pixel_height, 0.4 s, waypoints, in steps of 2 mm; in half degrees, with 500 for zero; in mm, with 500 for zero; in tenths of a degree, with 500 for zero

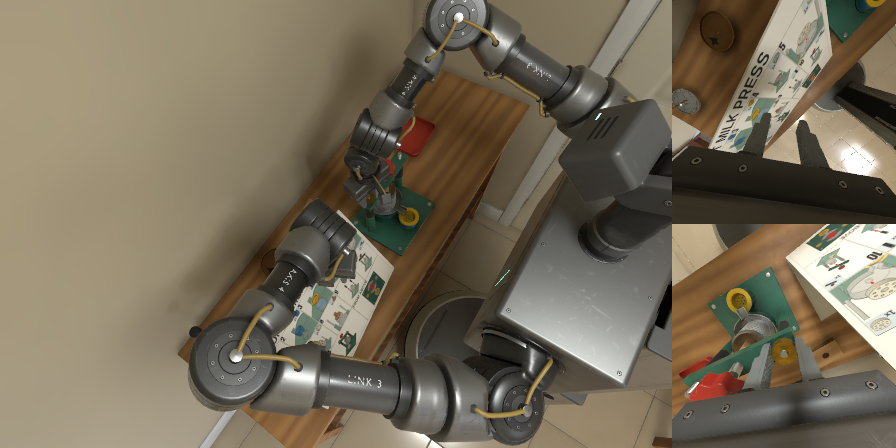R -23 936 491, 0 100 0, -75 0 -66, 30. L -104 861 262, 0 100 0, 99 0 -13, 35. Base. Camera 1993, -10 91 41, 99 11 0

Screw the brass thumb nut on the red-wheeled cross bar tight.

R368197528500524500494 L333275566500500500500 B500500500
